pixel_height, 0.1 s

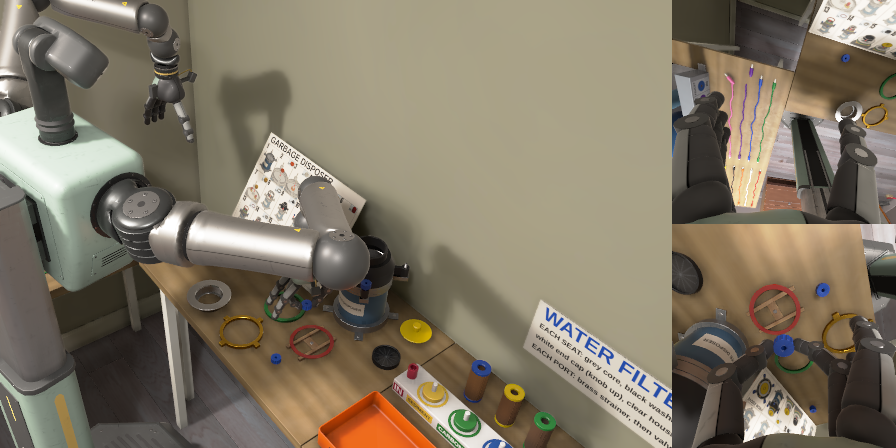R 9 1056 1085, -1 100 1, -96 0 -27, 18, tips 0 -19 145, 23 79 145, 0 17 146, -23 83 143. L -378 853 1517, 0 100 -1, 76 0 -65, 126, tips 0 76 145, 23 -74 147, 0 -74 147, -23 -74 147. Base. Camera 1201, 4 60 80, 100 -7 0

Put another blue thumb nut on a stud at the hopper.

R312279183500503500485t500508498i500499500m500489496r500498501 L170125348500500500500 B500500500
